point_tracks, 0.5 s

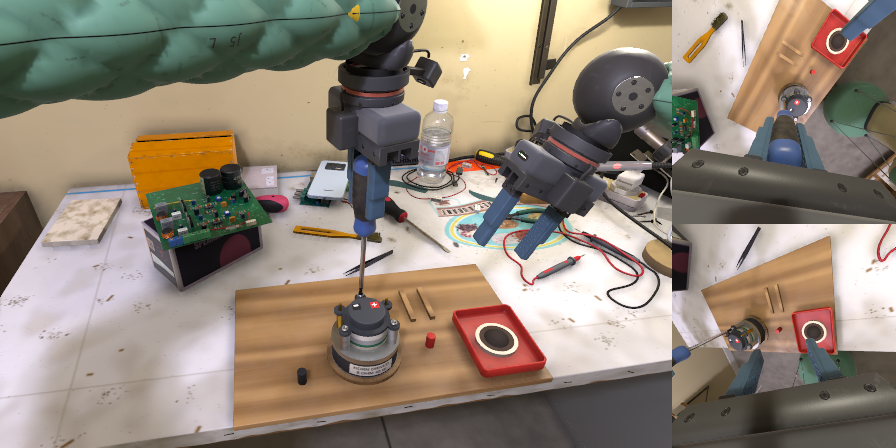R 216 22 576, -42 79 44, 89 27 37, 60. L 35 -27 523, -1 83 56, 46 50 -73, 29. Camera 1261, 1 -83 -56
0: (564.8, 160.5, 0.522)
1: (479.7, 232.4, 0.561)
2: (526.9, 248.4, 0.590)
10: (371.1, 97.8, 0.456)
11: (376.3, 209.6, 0.506)
12: (354.8, 190.0, 0.541)

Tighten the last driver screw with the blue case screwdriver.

0: (564.9, 160.4, 0.523)
1: (479.7, 232.3, 0.561)
2: (526.9, 248.4, 0.590)
10: (370.7, 100.0, 0.458)
11: (360.1, 204.9, 0.518)
12: (369.9, 198.0, 0.531)
